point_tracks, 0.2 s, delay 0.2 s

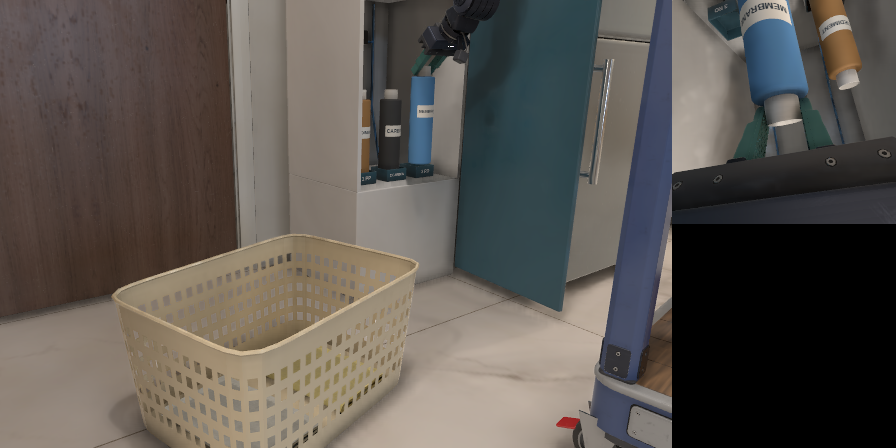R 220 -391 1324, -39 46 80, -86 13 -49, 35. Camera 567, 1 -97 -26
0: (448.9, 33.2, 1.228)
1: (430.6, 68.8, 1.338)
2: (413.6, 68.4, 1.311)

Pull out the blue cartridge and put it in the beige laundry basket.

0: (442.0, 29.0, 1.135)
1: (415.3, 67.5, 1.236)
2: (403.4, 67.1, 1.211)
